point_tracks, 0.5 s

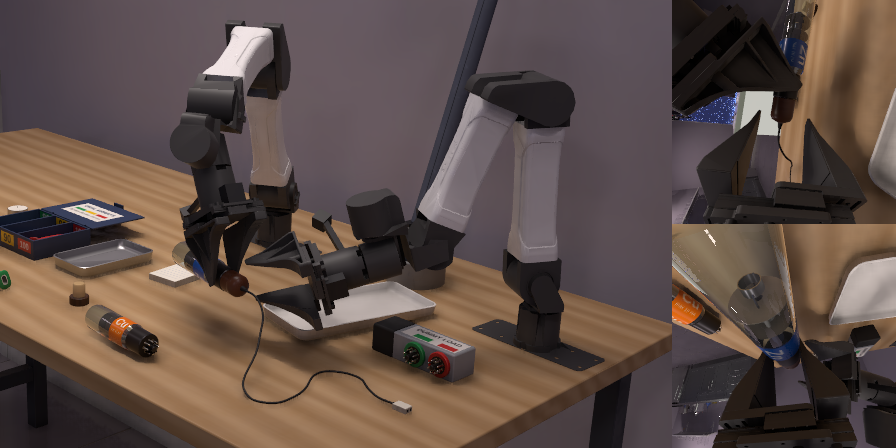R -164 75 1608, 24 96 -15, 81 -11 58, 33. L -110 77 1583, -96 27 -8, 21 86 46, 58. Camera 631, 5 -96 -29
0: (201.7, 195.7, 1.627)
1: (204.3, 278.0, 1.593)
2: (236.4, 272.9, 1.623)
10: (338.7, 254.2, 1.593)
11: (263.9, 300.5, 1.601)
12: (250.7, 254.0, 1.565)

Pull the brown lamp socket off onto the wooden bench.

0: (201.7, 195.6, 1.626)
1: (207.4, 277.4, 1.595)
2: (233.4, 273.3, 1.620)
10: (317.1, 260.7, 1.593)
11: (241.2, 303.4, 1.598)
12: (229.8, 264.3, 1.567)
